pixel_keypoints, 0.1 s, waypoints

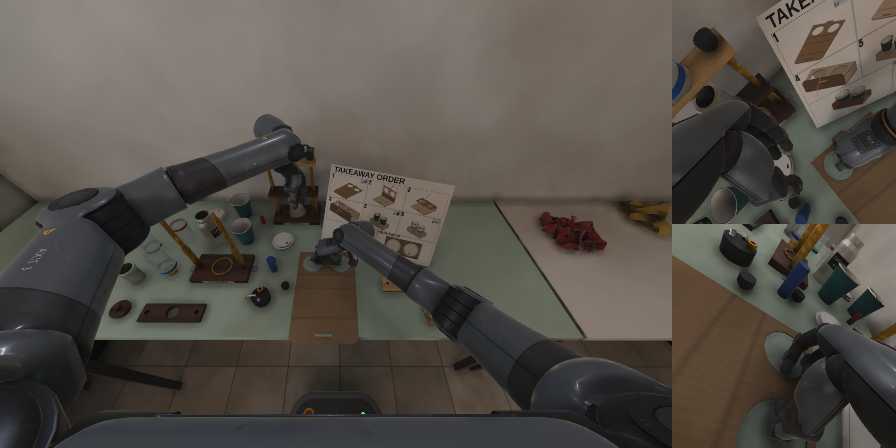R -37 146 840, -3 65 76, -98 -18 11, 15, tips 17 23 107, 26 65 110, 6 44 75, -13 40 67. L -119 -68 692, -1 93 36, -14 35 -93, 30, tips 17 -23 124, 26 -70 124, 6 -70 124, -13 -41 67. Base. Head 0 49. Camera 1527, 0 -66 -75

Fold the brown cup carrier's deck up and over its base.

R489528501493558502486556500t500503500i499496500m500500500r500500500 L459406500458468507463464494t500500500i500500500m500500500r500500500 B500500500 E499498
